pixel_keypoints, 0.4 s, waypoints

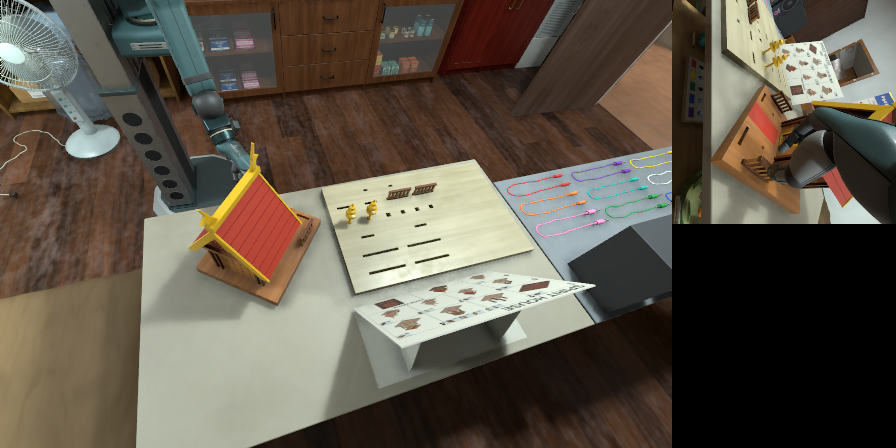R -262 -96 867, -17 82 54, 84 41 -35, 11, tips 15 28 124, 15 66 125, 6 42 71. Base. Camera 1588, 8 -54 -84

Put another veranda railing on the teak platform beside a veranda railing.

R400389464405435502411447491t500500500i500500500m500501503 B500500500
